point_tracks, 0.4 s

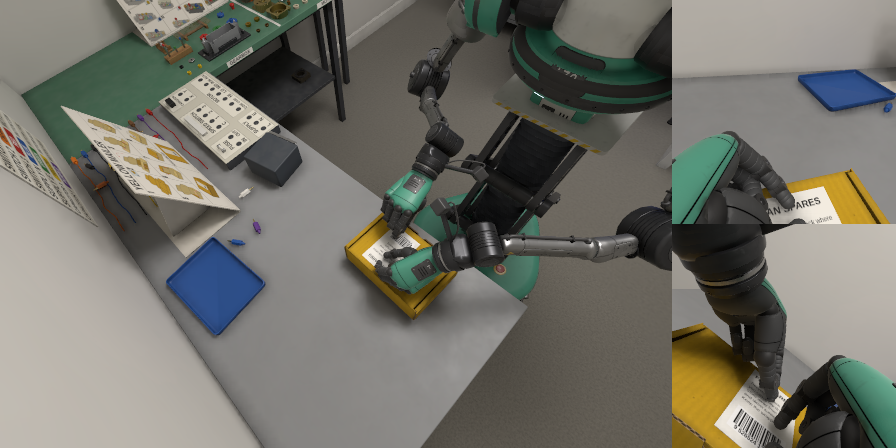R 146 17 746, -17 75 64, -62 42 -66, 4, tips 15 33 124, 16 61 125, 6 43 74, -10 40 66, -21 39 60. L 106 82 722, -37 -4 93, 73 -63 27, 4, tips 17 -31 124, 16 -57 123, 6 -44 72, -10 -41 64, -22 -39 57. Base. Camera 1559, -12 -48 -87
0: (415.8, 187.7, 0.670)
1: (400.9, 228.2, 0.754)
2: (395.9, 232.6, 0.739)
3: (0.015, 0.033, 0.124)
4: (0.016, 0.061, 0.125)
5: (0.006, 0.043, 0.074)
6: (-0.010, 0.040, 0.066)
7: (-0.021, 0.039, 0.060)
10: (415.0, 269.3, 0.611)
11: (386.3, 256.5, 0.725)
12: (378.8, 263.5, 0.719)
13: (0.017, -0.031, 0.124)
14: (0.016, -0.057, 0.123)
15: (0.006, -0.044, 0.072)
16: (-0.010, -0.041, 0.064)
17: (-0.022, -0.039, 0.057)
base: (0.000, 0.000, 0.000)

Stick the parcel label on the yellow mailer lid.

0: (414.6, 189.9, 0.674)
1: (400.7, 229.1, 0.761)
2: (394.2, 234.9, 0.741)
3: (0.015, 0.027, 0.125)
4: (0.015, 0.061, 0.126)
6: (-0.010, 0.040, 0.065)
7: (-0.021, 0.039, 0.059)
10: (411.4, 273.0, 0.613)
11: (383.1, 260.5, 0.728)
12: (376.9, 266.4, 0.722)
13: (0.015, -0.033, 0.124)
14: (0.015, -0.063, 0.125)
16: (-0.010, -0.041, 0.065)
17: (-0.021, -0.040, 0.058)
